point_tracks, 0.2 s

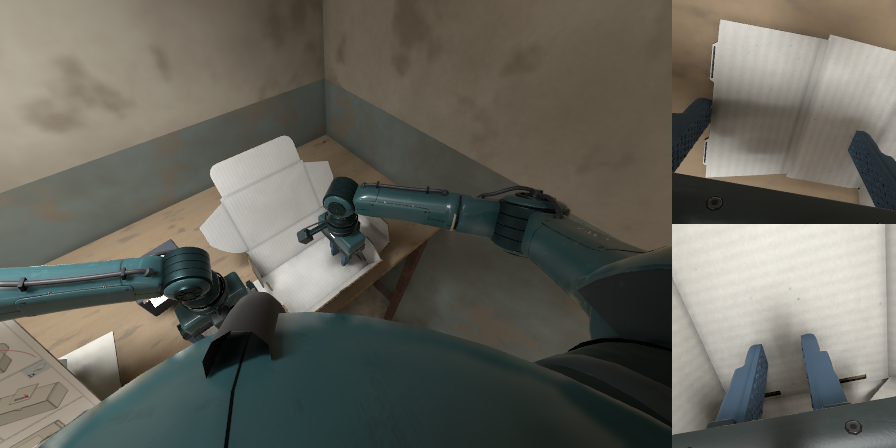R 11 80 676, 0 63 78, -63 -61 48, 28. L -212 198 550, 0 61 79, 77 -50 39, 110. Base. Camera 591, 0 -63 -78
0: (340.1, 225.0, 0.582)
1: (345.5, 261.3, 0.664)
2: (333.1, 248.5, 0.687)
10: (209.2, 296.8, 0.455)
11: (259.0, 300.6, 0.575)
12: (200.1, 341.6, 0.524)
base: (0.000, 0.000, 0.000)

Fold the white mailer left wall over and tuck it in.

0: (340.5, 228.6, 0.590)
1: (345.5, 264.2, 0.671)
2: (333.3, 251.5, 0.695)
10: (214.2, 286.4, 0.447)
11: (264.8, 291.4, 0.567)
12: (206.0, 332.5, 0.519)
